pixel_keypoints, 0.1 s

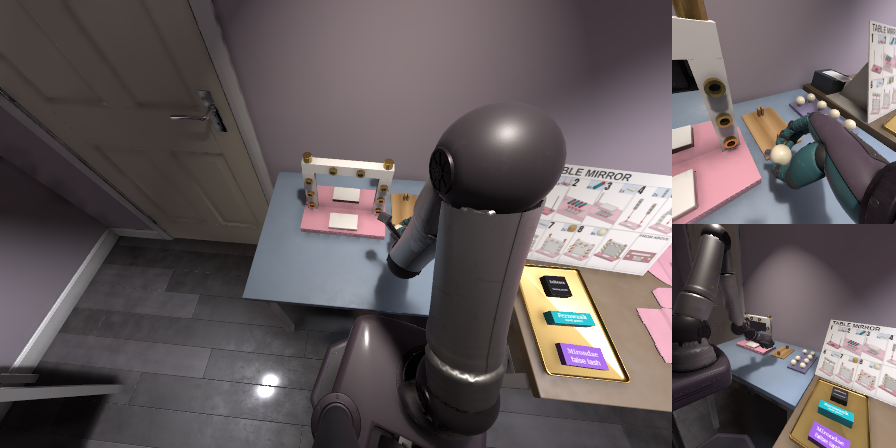R 198 18 764, -19 4 98, 83 -53 19, 25, tips 15 27 124, 25 66 125, 7 67 125, -11 43 56, -22 42 51. Base. Camera 745, 0 -53 -85

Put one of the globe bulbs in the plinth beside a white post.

R567520519547509520556506512t503526491i497488497m499488496r500500500l500500500 B500500500
